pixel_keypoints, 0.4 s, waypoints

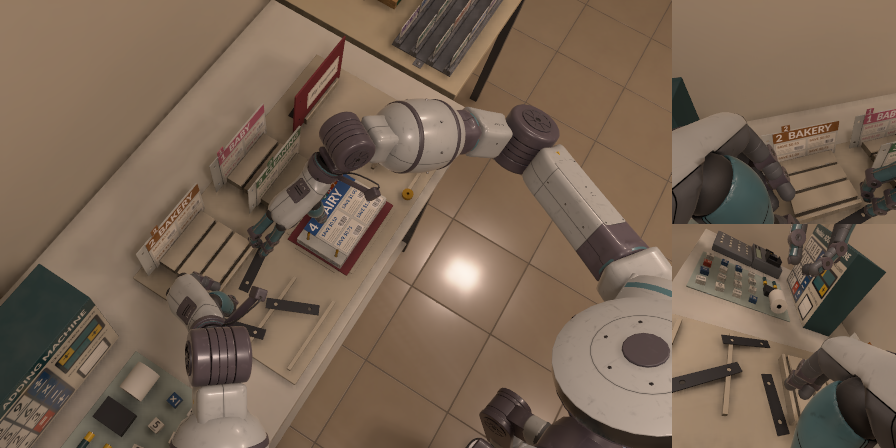R -89 16 1409, -10 44 89, -85 43 -31, 119, tips 21 -12 152, 30 128 154, 6 128 154. L -205 126 1221, 23 6 97, 86 47 -23, 16, tips 21 -40 153, 30 -76 154, 6 -76 154. Base. Camera 1386, 9 -41 -91

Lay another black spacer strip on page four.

R429497487448499493411574485t500500500i500500500m500500500 L354610500393614499374597500t500500500i500500500 B500500500
